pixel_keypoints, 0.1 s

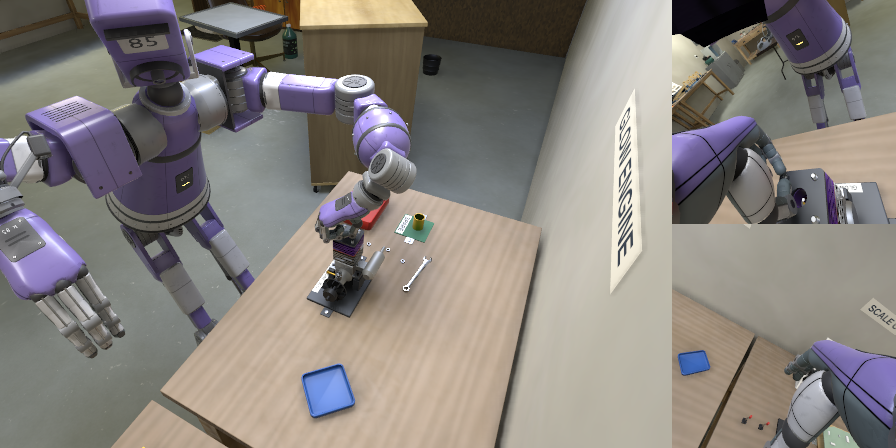R -308 103 499, 1 74 68, 79 41 -46, 96, tips 15 -12 123, 21 106 124, 4 106 125, -13 107 122. L 3 34 908, 1 74 68, 100 -1 0, 0, tips 18 -35 107, 18 -57 108, 6 -43 74, -10 -40 66. Base. Camera 796, -1 -74 -68

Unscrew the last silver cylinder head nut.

R202519500 L500459500505520502496522498t501493495i502507495m500500497r500500497 B500500500
